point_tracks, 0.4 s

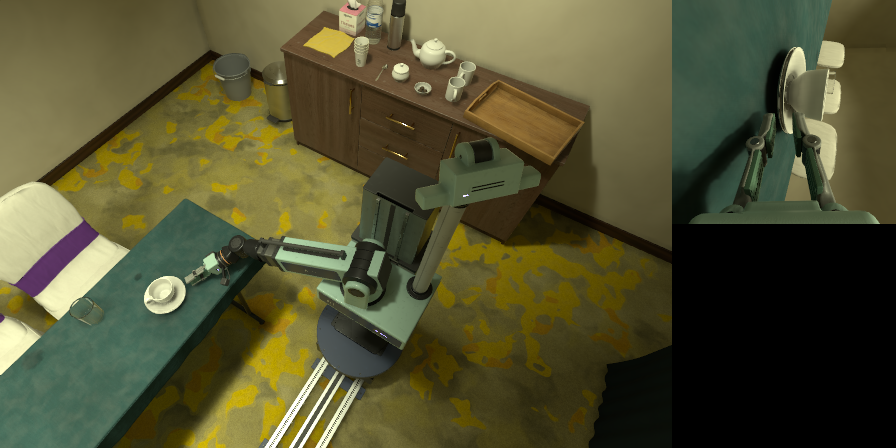R -544 211 1514, -83 56 6, -31 -37 -88, 20. Base. Camera 2180, 0 -54 -84
0: (216.7, 261.5, 1.507)
1: (194.1, 280.3, 1.532)
2: (187.5, 277.7, 1.497)
base: (0.000, 0.000, 0.000)

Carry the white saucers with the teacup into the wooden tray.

0: (211.7, 265.1, 1.510)
1: (189.3, 283.8, 1.534)
2: (182.6, 281.3, 1.499)
